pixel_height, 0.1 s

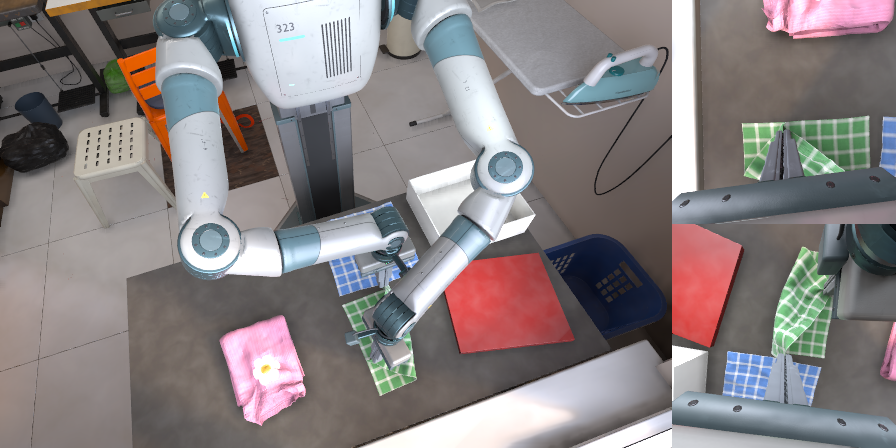R 56 943 416, 0 100 0, -94 0 -34, 2. L 33 1015 247, -12 99 -6, -44 0 90, 2. Base. Camera 1048, -6 85 53, 100 7 0

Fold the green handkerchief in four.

R381280105500500500499 L376354041500500500502 B500500500
